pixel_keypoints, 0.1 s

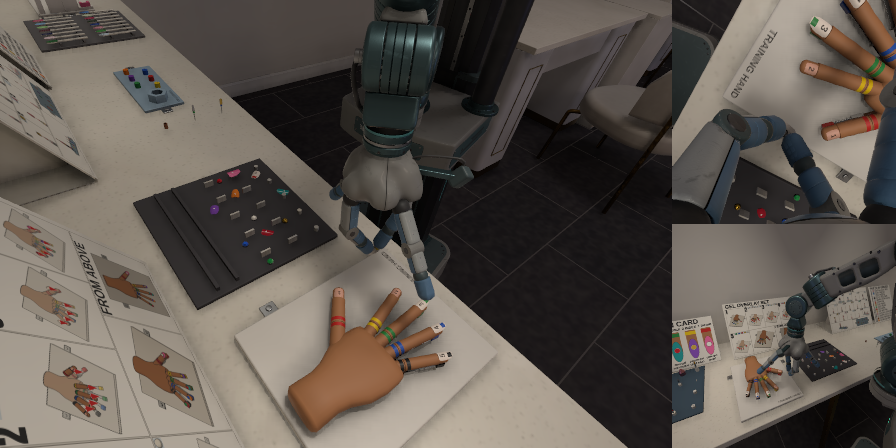R 57 26 570, -3 77 64, -87 29 -39, 3, tips 0 -11 158, 119 0 143, 0 10 158, -119 0 143. Base. Camera 510, 9 -71 -70

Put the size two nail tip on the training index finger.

R562448473557543480549552478t500503499i500500500m500496498r500500500
